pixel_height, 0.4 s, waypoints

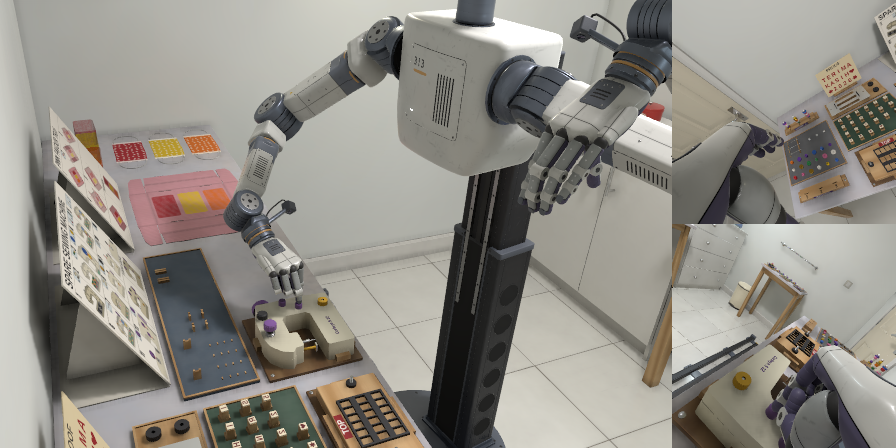R -50 785 1107, 27 94 -21, 57 -33 -75, 0, tips 21 44 80, 18 46 124, 6 43 74, -10 40 66, -22 39 60. L 292 323 708, 0 100 0, 85 0 53, 96, tips 15 12 123, 21 -106 124, 4 -106 125, -13 -107 122, -28 -104 102. Base. Camera 859, 2 48 88, 100 -4 0

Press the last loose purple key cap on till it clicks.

R296305053501500500500t500500500i499502501m500500501r500500500l500500500 L563187534500500500500 B500500500
